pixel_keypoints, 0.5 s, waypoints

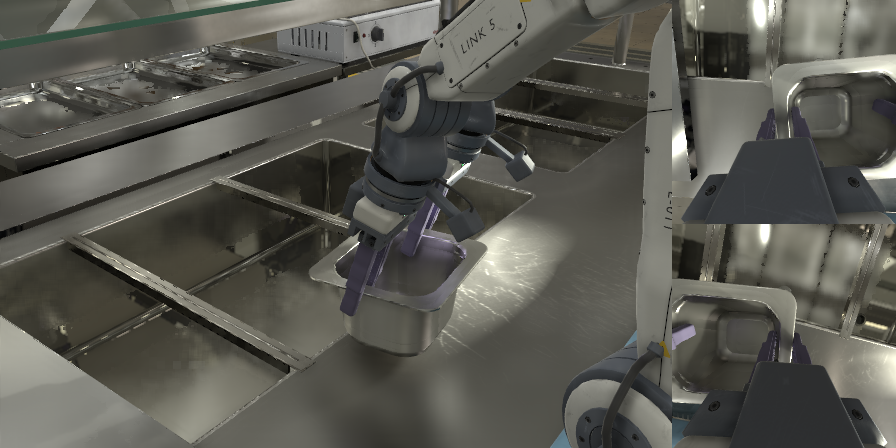R 102 21 863, -25 80 54, 51 -37 78, 22. L 24 80 745, -23 79 57, 51 -40 76, 22. Camera 1370, -1 -90 -44

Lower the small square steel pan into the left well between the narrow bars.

R543369631518477640526470616 L465418673453527649443535676
